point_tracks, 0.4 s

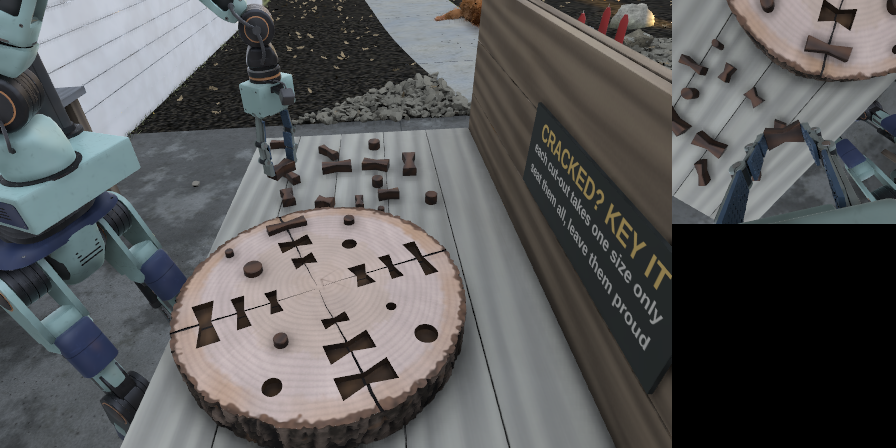R -126 -144 954, 8 80 60, -63 51 -59, 58. Base. Camera 574, -8 -80 -59
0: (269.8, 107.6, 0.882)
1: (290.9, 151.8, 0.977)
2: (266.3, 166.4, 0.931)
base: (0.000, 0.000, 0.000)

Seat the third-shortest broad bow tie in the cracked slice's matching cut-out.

0: (274.2, 125.4, 0.804)
1: (297.6, 174.2, 0.890)
2: (268.9, 186.2, 0.859)
